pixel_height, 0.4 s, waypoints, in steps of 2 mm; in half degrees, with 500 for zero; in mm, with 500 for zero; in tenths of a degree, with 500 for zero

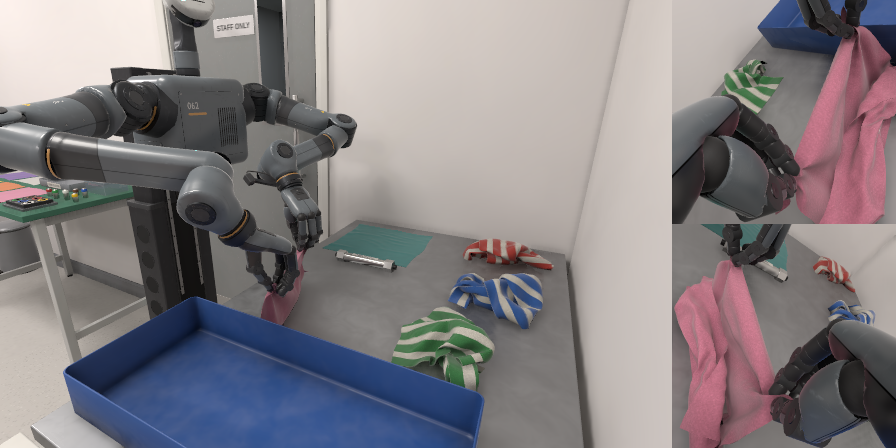R -122 335 619, 2 100 1, 78 -2 62, 0, tips 18 45 120, 24 58 124, 6 56 123, -13 52 121. L -87 334 827, 0 100 -1, -64 1 77, 0, tips 16 -45 121, 24 -57 124, 6 -57 124, -13 -52 121. Base. Camera 1260, 0 32 95, 100 0 0

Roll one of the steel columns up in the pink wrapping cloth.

R274284462500500500501t502514494i499486494m500496498r500501500 L301242464t503483492i499513494m500506498r500500500 B500500500
